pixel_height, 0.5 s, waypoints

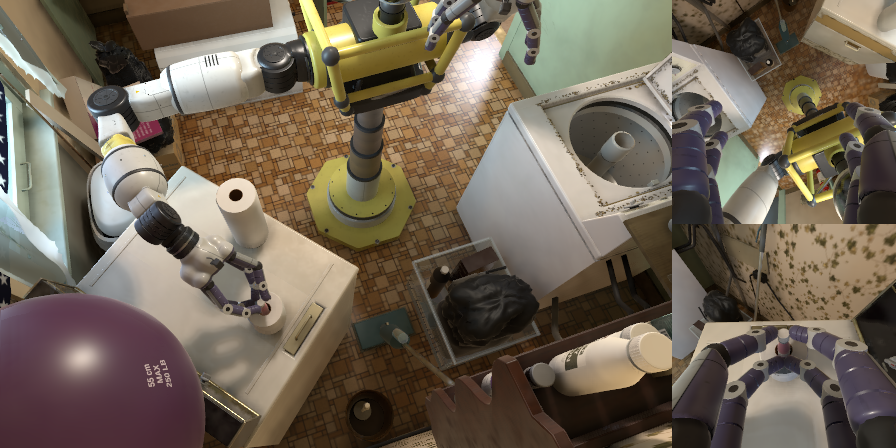R -225 1299 351, 65 63 -42, -54 0 -84, 16, tips 29 -21 235, 29 21 234, -29 11 234, -29 -11 234. L 346 845 858, 0 100 0, -98 0 18, 202, tips 29 117 235, 29 -117 235, -29 -117 235, -29 117 235. Camera 1452, 0 91 41, 100 0 0

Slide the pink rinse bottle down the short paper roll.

R252299144524501538484t500505499i500493498m500494498r500506498 L481039607500500500500
